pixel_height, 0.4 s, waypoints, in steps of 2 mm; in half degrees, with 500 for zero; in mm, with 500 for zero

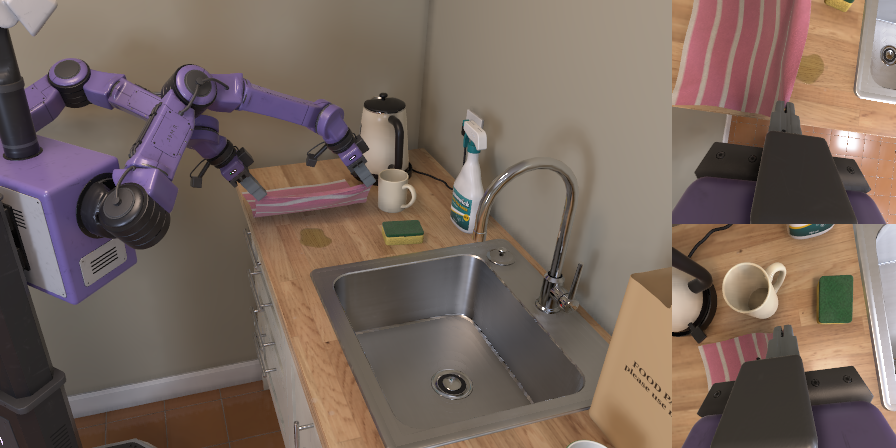R 84 721 1410, 52 84 15, 27 1 -96, 2. L -183 720 1335, 56 81 16, 27 0 -96, 2. Camera 1751, 0 52 86, 100 0 0

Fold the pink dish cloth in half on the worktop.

R371170533500500496498 L260185533501499498498
